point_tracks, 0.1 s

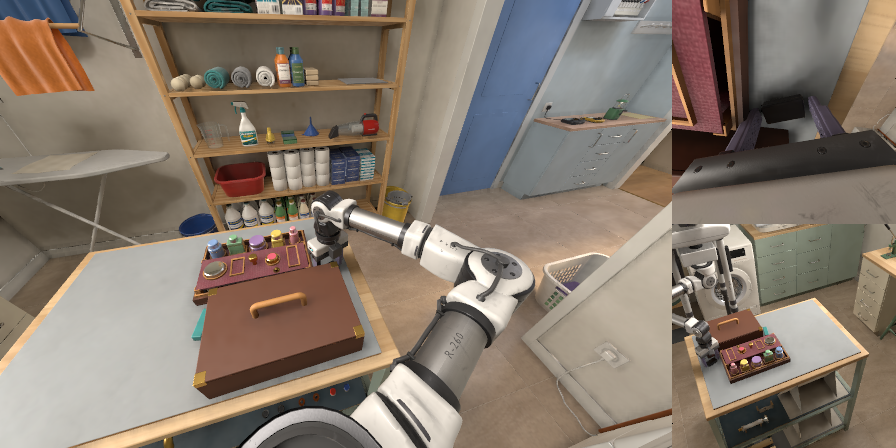R -23 131 699, -1 78 63, 80 -37 47, 66. Base. Camera 569, 0 -78 -62
0: (327.2, 236.5, 0.624)
1: (316.1, 271.6, 0.678)
2: (338.7, 258.9, 0.719)
base: (0.000, 0.000, 0.000)

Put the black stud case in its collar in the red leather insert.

0: (327.1, 236.5, 0.624)
1: (319.3, 269.7, 0.684)
2: (335.7, 260.5, 0.713)
